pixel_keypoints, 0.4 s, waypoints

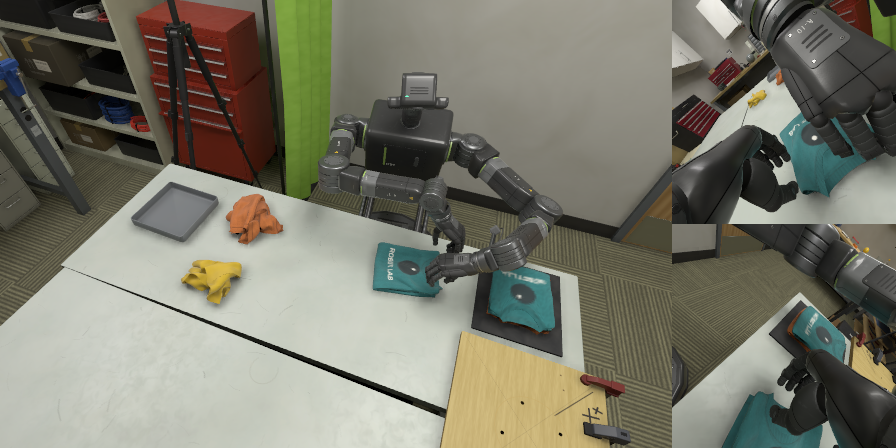R 340 65 1230, -18 64 75, 95 31 -4, 28, tips 15 25 124, 21 68 125, 4 68 125, -12 69 122, -28 71 109. L 307 158 1143, -19 64 75, 95 31 -2, 29, tips 15 -25 124, 21 -68 125, 4 -68 126, -13 -69 122, -27 -71 109. Base. Camera 1026, 2 -68 -73

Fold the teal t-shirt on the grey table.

R618493498593525499610534498t500495500i500506500m500506500r500506500l500505500 L623540497616580498597572497t500506500i500494500m500494500r500495500l500495500
